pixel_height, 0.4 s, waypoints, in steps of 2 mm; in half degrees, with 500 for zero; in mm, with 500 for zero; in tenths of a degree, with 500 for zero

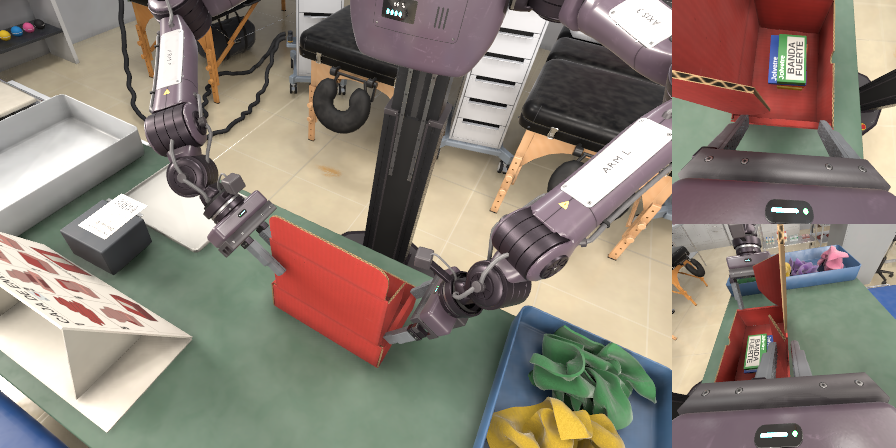R -56 567 445, 73 53 -43, -52 3 -85, 19. L 163 641 398, -44 86 27, 53 0 85, 100. Base. Camera 1508, 4 72 69, 100 -6 0

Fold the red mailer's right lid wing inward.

R282261470500500500511 L404315428499500499501 B500500500
